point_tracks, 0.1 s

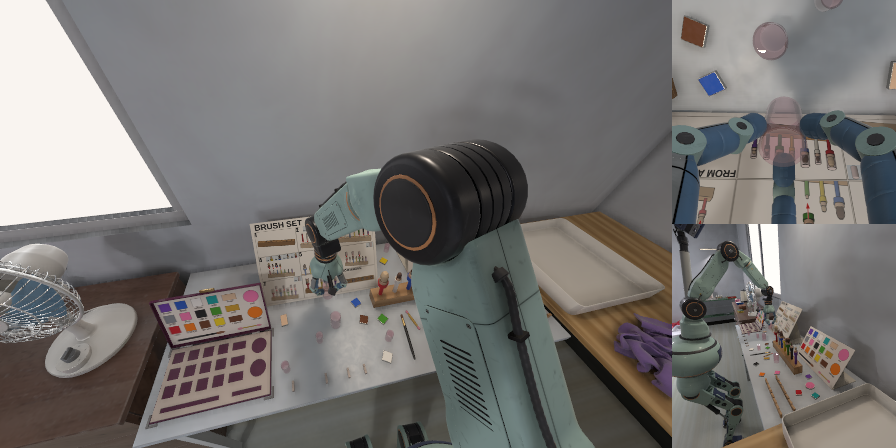R -27 196 704, 0 74 67, -95 -21 24, 30, tips 0 -24 146, 19 11 147, -20 11 146. Base. Camera 730, 0 -75 -67
0: (325.2, 261.2, 0.624)
1: (333.9, 287.5, 0.699)
2: (319.0, 283.1, 0.710)
3: (0.000, -0.024, 0.146)
4: (0.019, 0.011, 0.147)
5: (-0.020, 0.011, 0.146)
base: (0.000, 0.000, 0.000)

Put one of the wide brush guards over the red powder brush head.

0: (339.4, 251.2, 0.607)
1: (344.8, 278.8, 0.682)
2: (334.0, 275.9, 0.690)
3: (0.000, -0.013, 0.142)
4: (0.007, 0.004, 0.141)
5: (-0.008, 0.004, 0.141)
